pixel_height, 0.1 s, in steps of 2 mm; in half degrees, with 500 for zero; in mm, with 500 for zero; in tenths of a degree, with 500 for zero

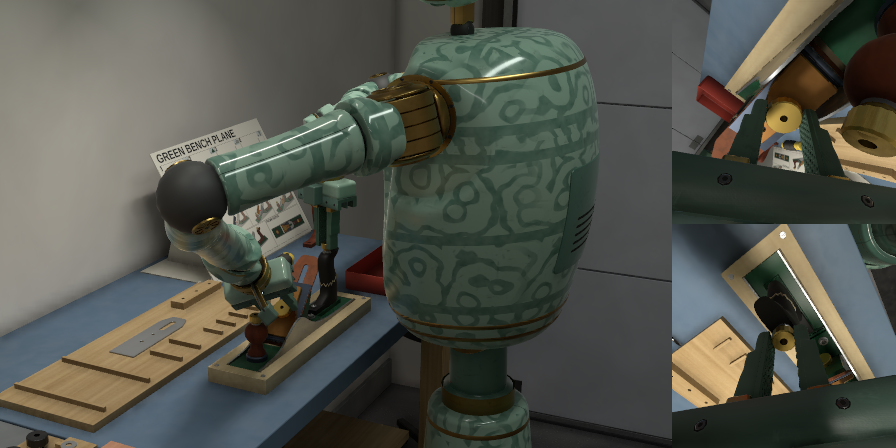R -17 578 1752, -1 100 -1, 66 0 -75, 20. L -94 647 1597, 32 69 65, -93 35 9, 31. Base. Camera 1616, 0 30 95, 100 0 0

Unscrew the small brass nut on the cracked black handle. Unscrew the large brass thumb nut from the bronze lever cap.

R326239519500464500481 L280306484490479479469 B500500500
